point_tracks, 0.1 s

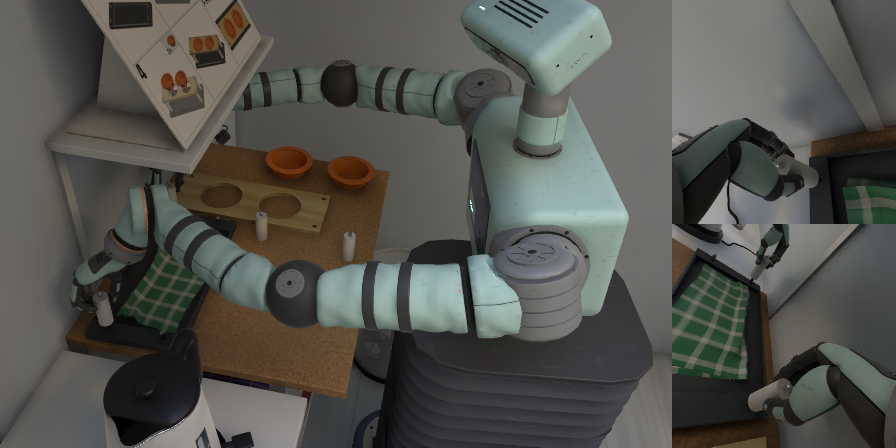R -342 -70 1265, -6 76 64, -74 40 -54, 18, tips 14 24 104, 18 55 105, 4 54 105. L -391 128 1024, -7 75 65, 89 -25 38, 18, tips 13 -24 104, 18 -55 105, 3 -55 104. Base. Camera 1692, 7 -76 -64
0: (162.0, 139.6, 1.188)
1: (177.0, 185.8, 1.275)
2: (160.6, 192.5, 1.254)
3: (0.014, 0.024, 0.104)
4: (0.018, 0.055, 0.105)
5: (0.004, 0.054, 0.105)
10: (86.8, 247.4, 0.946)
11: (112.5, 296.4, 1.031)
12: (88.8, 303.1, 1.017)
13: (0.013, -0.024, 0.104)
14: (0.018, -0.055, 0.105)
15: (0.003, -0.055, 0.104)
base: (0.000, 0.000, 0.000)

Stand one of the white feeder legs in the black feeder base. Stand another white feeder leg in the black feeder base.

0: (162.2, 142.4, 1.191)
1: (173.8, 189.3, 1.275)
2: (164.1, 193.4, 1.263)
3: (0.015, 0.031, 0.102)
4: (0.017, 0.049, 0.104)
5: (0.004, 0.052, 0.104)
10: (86.5, 250.6, 0.949)
11: (107.9, 300.0, 1.033)
12: (93.6, 304.1, 1.024)
13: (0.014, -0.034, 0.102)
14: (0.017, -0.047, 0.103)
15: (0.004, -0.053, 0.104)
